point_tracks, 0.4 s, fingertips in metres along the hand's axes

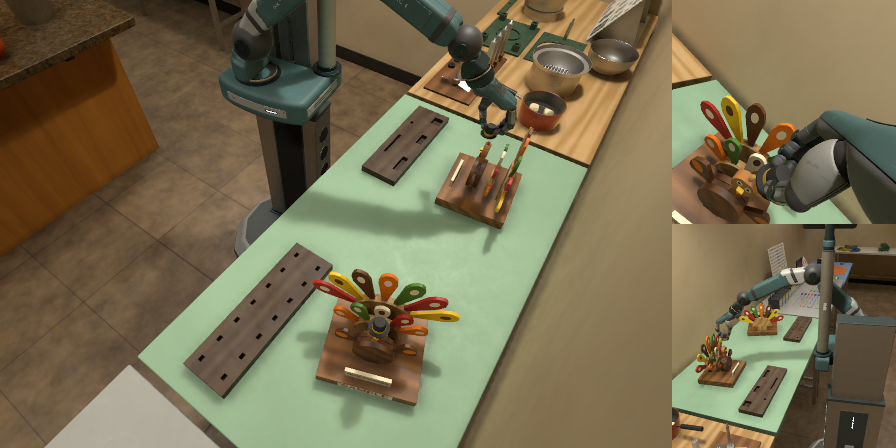R 401 -253 1039, 3 58 81, 89 36 -29, 17, tips 16 31 124, 21 62 125, 4 64 125. Base. Camera 920, 1 -60 -80
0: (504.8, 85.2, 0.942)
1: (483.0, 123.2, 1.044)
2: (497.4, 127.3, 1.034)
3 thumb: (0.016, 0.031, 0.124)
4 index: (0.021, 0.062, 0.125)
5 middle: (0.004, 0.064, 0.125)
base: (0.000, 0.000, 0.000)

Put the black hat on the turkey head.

0: (510.2, 81.4, 0.941)
1: (491.2, 120.5, 1.042)
2: (499.8, 122.9, 1.035)
3 thumb: (0.017, 0.046, 0.120)
4 index: (0.021, 0.053, 0.122)
5 middle: (0.004, 0.059, 0.123)
